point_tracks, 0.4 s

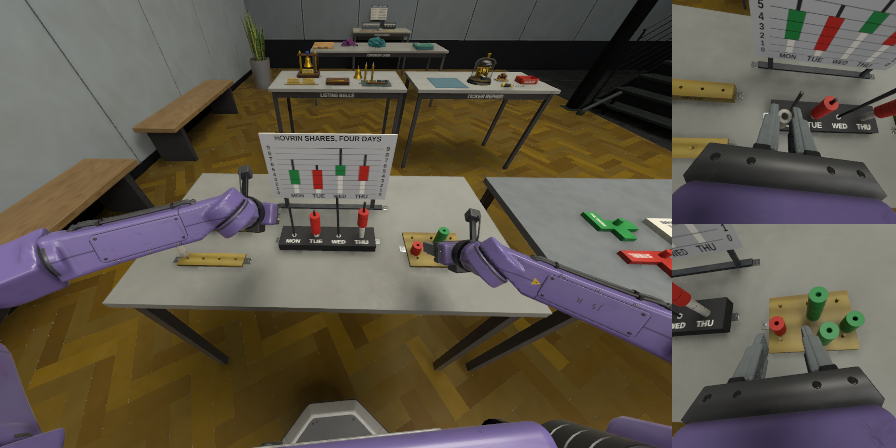R 282 63 627, -6 -4 100, 100 -6 5, 48. L -174 -32 617, 10 -5 99, 99 10 -10, 17. Base. Head -4 46. Camera 608, 0 -69 -72
0: (462.8, 252.8, 0.507)
1: (424.1, 246.3, 0.625)
2: (447.7, 244.7, 0.628)
10: (251.2, 211.5, 0.498)
11: (278.4, 212.0, 0.615)
12: (265.3, 210.7, 0.619)
base: (0.000, 0.000, 0.000)
head: (-0.076, 0.805)

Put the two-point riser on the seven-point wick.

0: (487.9, 260.2, 0.523)
1: (446.6, 252.3, 0.642)
2: (470.0, 251.6, 0.643)
10: (251.3, 211.5, 0.498)
11: (276.8, 211.8, 0.616)
12: (267.0, 210.9, 0.619)
